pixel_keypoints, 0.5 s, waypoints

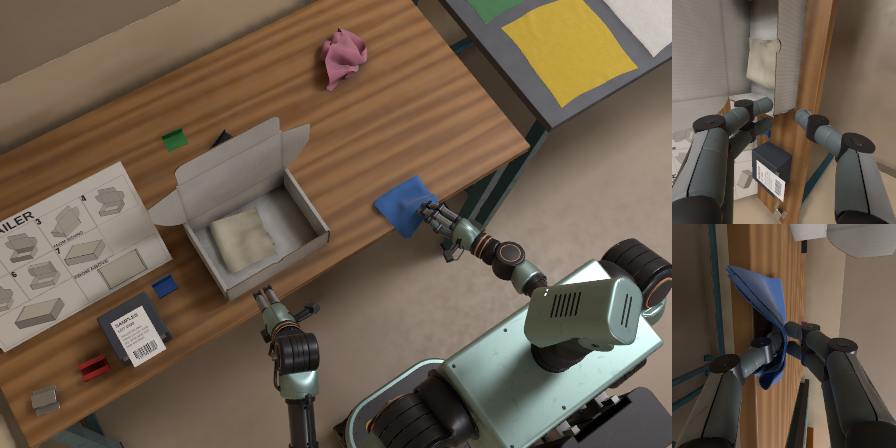R 217 -28 1790, -77 -49 41, -12 -52 -85, 1, tips 0 -10 147, 12 8 147, -12 8 148. L -140 169 1542, -30 -28 91, 40 83 38, 22, tips 0 20 145, 12 -19 146, -12 -19 146. Base. Camera 2476, 6 -37 -93

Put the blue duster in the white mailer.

R632485467585471469584466473t500515494i500490496m500489495 L446653500438632501427604499t500501500i500500500m500500500
